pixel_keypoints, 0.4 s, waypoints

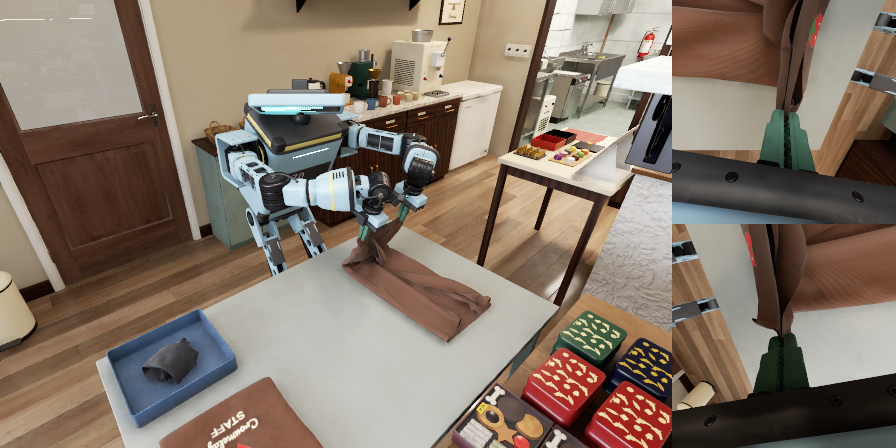R 90 40 1229, -17 72 67, 64 60 -48, 3. L 238 -27 1340, -17 72 67, -63 -60 49, 3. Base. Camera 1649, 0 -86 -51

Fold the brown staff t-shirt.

R535476500525514498527519502 L574449500563486498565489502 B523501500
